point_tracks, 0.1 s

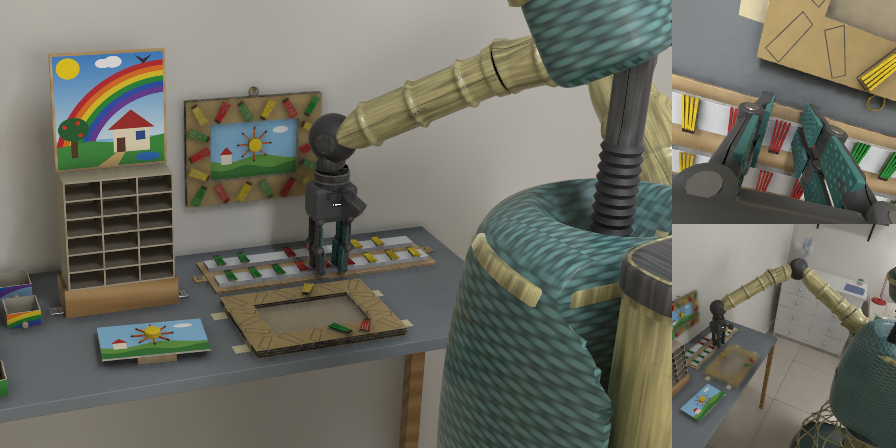R -14 65 2029, -4 93 37, -92 11 -36, 30. Base. Camera 1641, 4 -93 -38
0: (330.0, 196.8, 1.984)
1: (340.2, 257.2, 2.038)
2: (314.8, 260.5, 2.020)
base: (0.000, 0.000, 0.000)

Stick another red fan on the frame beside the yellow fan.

0: (330.1, 196.9, 1.985)
1: (335.0, 258.0, 2.035)
2: (320.2, 259.9, 2.024)
